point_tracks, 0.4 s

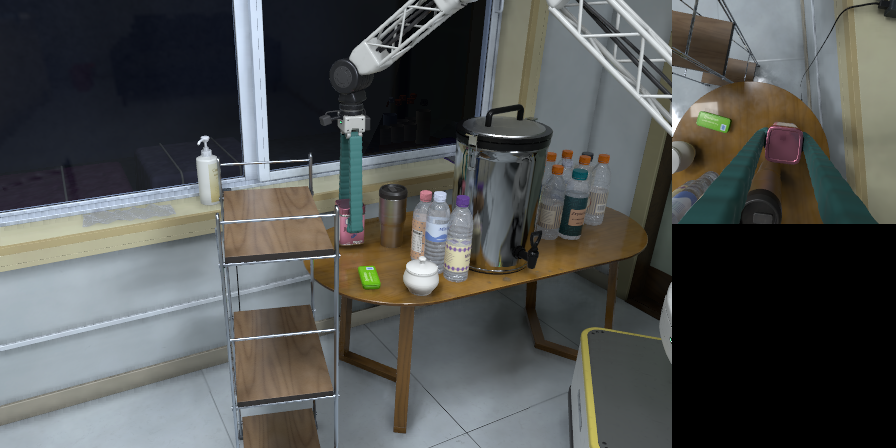R 41 -16 1662, 0 92 40, -26 -39 88, 76. Camera 737, 0 -91 -40
0: (349.6, 178.4, 1.614)
1: (353.8, 223.9, 1.620)
2: (344.7, 211.4, 1.705)

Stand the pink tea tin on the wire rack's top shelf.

0: (349.8, 162.9, 1.595)
1: (353.0, 207.5, 1.612)
2: (345.9, 198.3, 1.676)
